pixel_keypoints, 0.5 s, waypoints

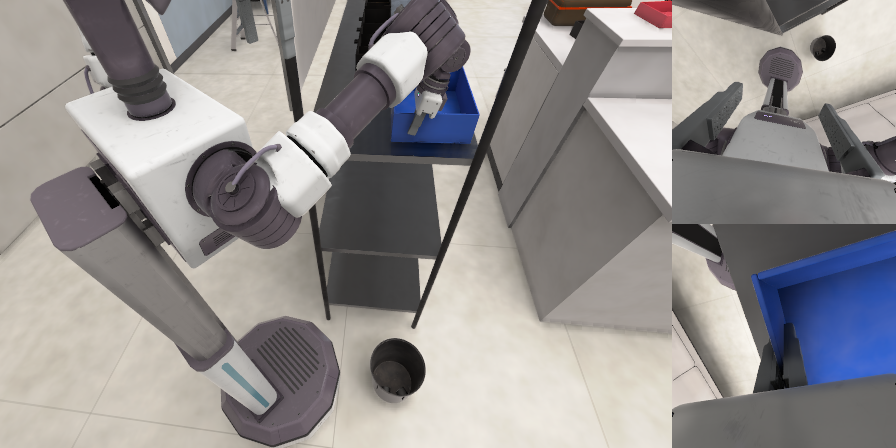R 208 -251 870, -20 61 76, 11 -76 64, 3. L -125 -341 583, 4 64 77, 71 52 -47, 104. Camera 1718, -4 -64 -77

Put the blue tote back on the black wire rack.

R591309505573370509573365503 L417122500454241500414216500
